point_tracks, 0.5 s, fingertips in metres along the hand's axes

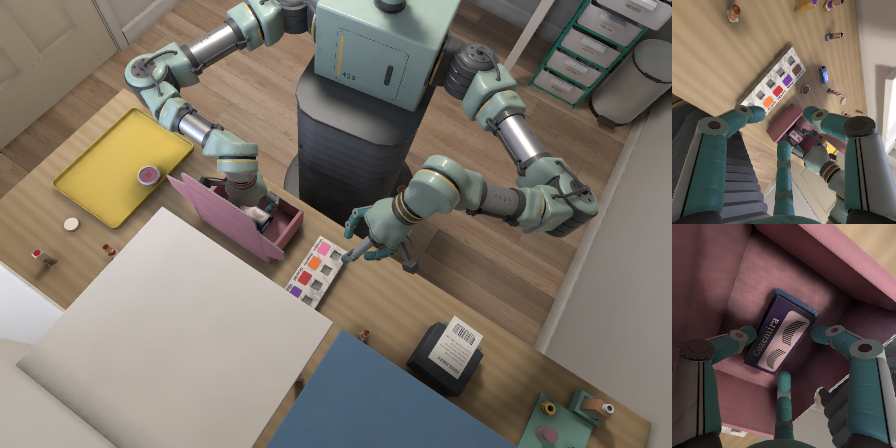R -212 -43 1078, -7 38 92, 55 -76 35, 70, tips 0 -44 147, 37 22 146, -37 21 146. L 39 48 853, -53 47 71, -52 48 -71, 50, tips 0 33 147, 28 -17 147, -28 -16 147. Base. Camera 1035, 7 -38 -92
0: (244.2, 183.8, 0.967)
1: (238.8, 219.6, 1.062)
2: (261.3, 192.8, 1.094)
3 thumb: (0.000, -0.044, 0.147)
4 index: (0.037, 0.022, 0.146)
5 middle: (-0.037, 0.021, 0.146)
10: (392.8, 218.6, 0.769)
11: (346.1, 256.8, 0.829)
12: (363.3, 238.6, 0.878)
13 thumb: (0.000, 0.033, 0.147)
14 index: (0.028, -0.017, 0.147)
15 middle: (-0.028, -0.016, 0.147)
base: (0.000, 0.000, 0.000)

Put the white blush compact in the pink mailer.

0: (223.9, 157.7, 0.913)
1: (222.7, 197.1, 1.009)
2: (241.9, 171.0, 1.039)
3 thumb: (0.000, -0.039, 0.146)
4 index: (0.031, 0.018, 0.145)
5 middle: (-0.031, 0.018, 0.145)
10: (393.2, 218.7, 0.769)
11: (346.5, 256.8, 0.829)
12: (363.6, 238.6, 0.878)
